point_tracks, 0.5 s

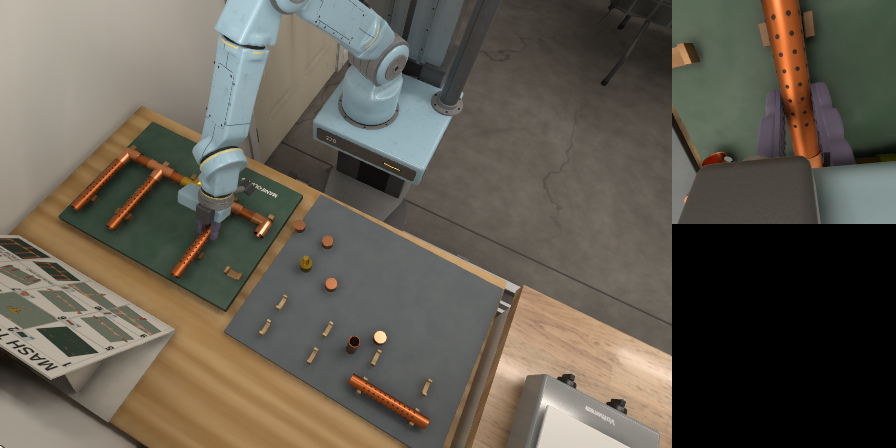R -267 19 922, -26 75 61, -88 -44 16, 20. Base. Camera 883, 7 -47 -88
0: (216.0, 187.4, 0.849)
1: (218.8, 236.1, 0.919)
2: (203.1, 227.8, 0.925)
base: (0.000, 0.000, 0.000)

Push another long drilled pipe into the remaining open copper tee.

0: (219.1, 186.8, 0.860)
1: (217.7, 232.9, 0.931)
2: (210.0, 228.9, 0.934)
